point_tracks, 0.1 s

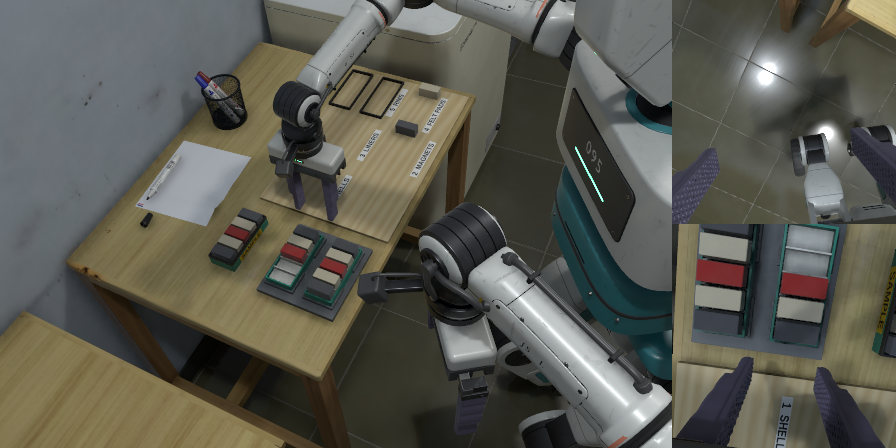R -38 -33 1236, 9 61 79, -88 -31 35, 59. L 139 176 782, 10 61 79, -13 -78 62, 128. Base. Camera 1036, -10 -61 -79
0: (307.1, 162.9, 1.142)
1: (333.3, 212.3, 1.222)
2: (297.0, 199.7, 1.250)
10: (454.3, 320.3, 0.687)
11: (436.1, 315.9, 0.827)
12: (465.9, 428.5, 0.736)
base: (0.000, 0.000, 0.000)

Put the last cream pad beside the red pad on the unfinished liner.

0: (322.0, 143.5, 1.164)
1: (347.6, 193.1, 1.244)
2: (311.4, 181.1, 1.273)
10: (454.3, 320.1, 0.687)
11: (436.1, 316.0, 0.827)
12: (465.9, 428.4, 0.736)
